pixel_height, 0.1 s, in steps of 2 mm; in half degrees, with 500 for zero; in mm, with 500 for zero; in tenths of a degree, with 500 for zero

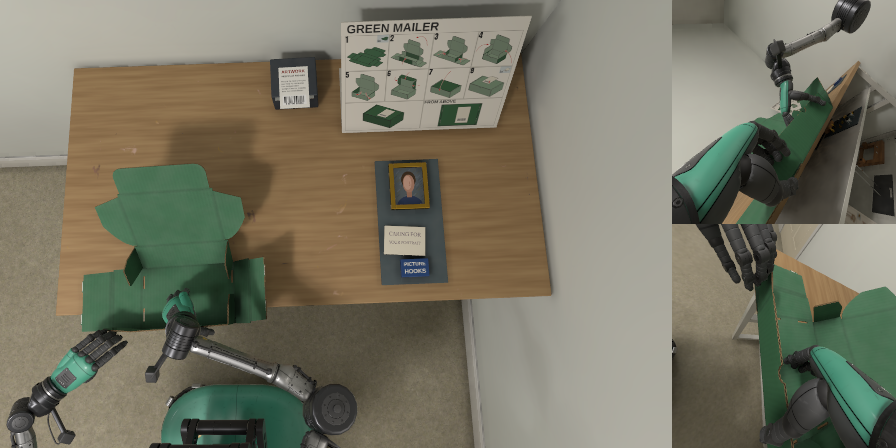R -343 1097 -35, 25 96 -8, -78 25 57, 96, tips 16 -7 123, 21 104 125, 4 106 125, -13 105 122, -28 102 103. L -526 1092 -102, 44 72 53, -61 68 -42, 32, tips 15 -24 124, 21 -70 125, 4 -70 125, -13 -70 122, -29 -73 109. Base. Camera 1928, 0 98 18, 100 0 0

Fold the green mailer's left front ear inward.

R198318409495500495497t500499501i500500500m501492503l500501499 L118332417501517502501t500501500i500500500m500500500r500500500l501500500 B500500500
